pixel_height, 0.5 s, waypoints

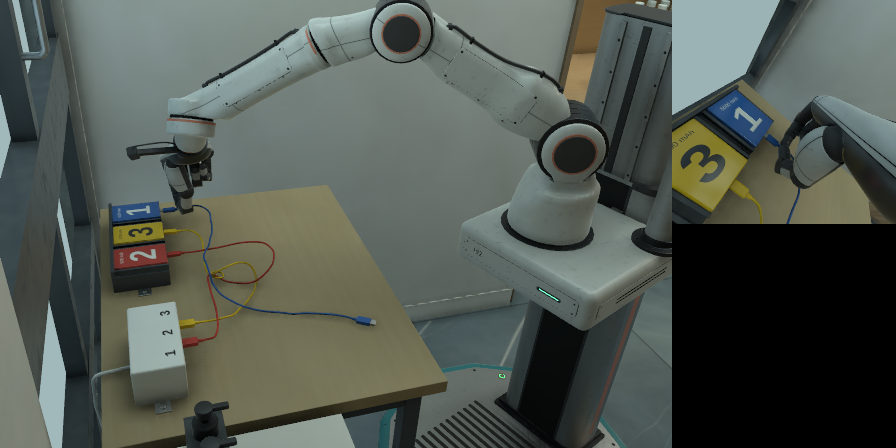R -303 734 1241, 5 100 -1, -39 3 92, 0, tips 25 61 155, 26 77 158, 9 64 89, -14 61 79, -31 59 72. Base. Camera 773, 2 52 85, 100 -4 0

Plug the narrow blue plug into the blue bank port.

R179209040500500500500t503517490i504483490m500500500r500500500l501500500 B500500500
